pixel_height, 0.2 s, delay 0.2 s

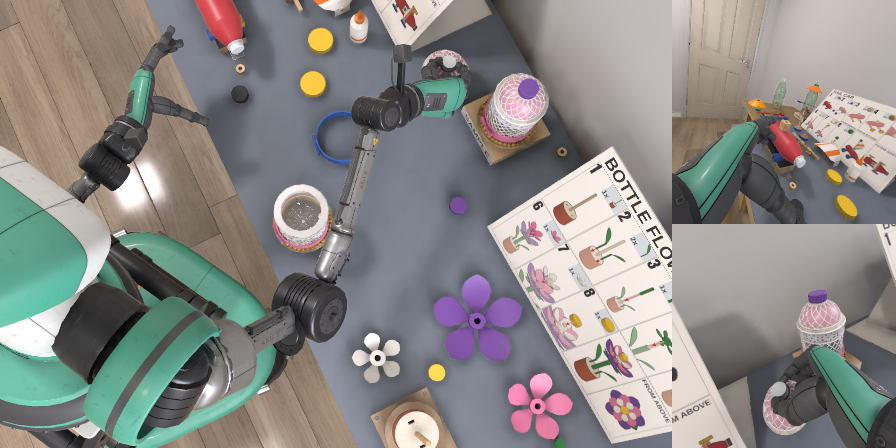R 202 1271 531, 18 63 75, 97 1 -24, 11, tips 15 28 124, 15 63 125, 7 44 65, -10 41 58, -22 41 53. L -250 1234 490, 77 49 40, 32 24 -91, 96, tips 14 28 116, 25 -134 107, 4 -113 124, -13 -113 120, -28 -114 95. Base. Camera 1370, 0 98 19, 100 0 0

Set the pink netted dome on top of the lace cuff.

R421089124500465500489t501513497i502487497m500501499r499502498l500501498 L191078135t500501499i500500500l500500500 B500500500
